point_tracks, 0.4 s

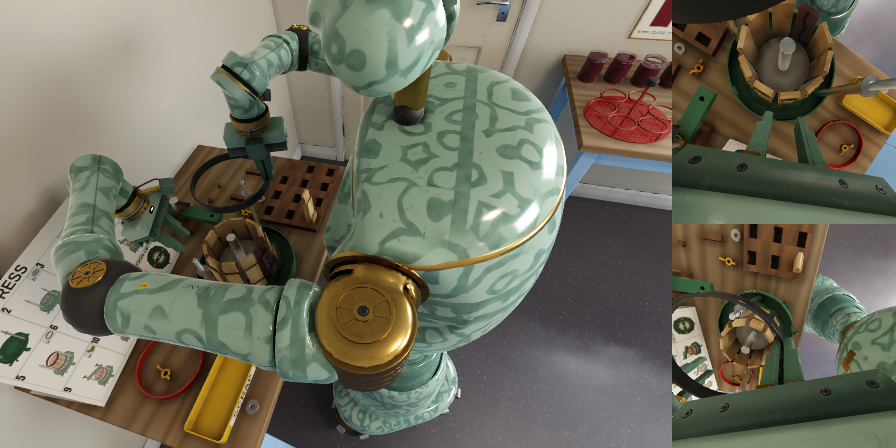R -145 -107 726, 6 61 79, 99 -12 2, 3. L -345 35 764, 38 53 75, 6 80 -60, 30. Base. Camera 1628, -6 -60 -80
0: (252.4, 125.1, 0.631)
1: (261.0, 172.9, 0.726)
2: (271.8, 171.7, 0.727)
10: (135.7, 208.2, 0.674)
11: (177.4, 248.3, 0.749)
12: (182.2, 229.7, 0.779)
base: (0.000, 0.000, 0.000)

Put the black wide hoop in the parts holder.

0: (279.4, 93.1, 0.688)
1: (284.8, 141.1, 0.784)
2: (293.7, 140.0, 0.784)
10: (166.8, 201.0, 0.676)
11: (192.6, 247.5, 0.749)
12: (207.5, 230.4, 0.774)
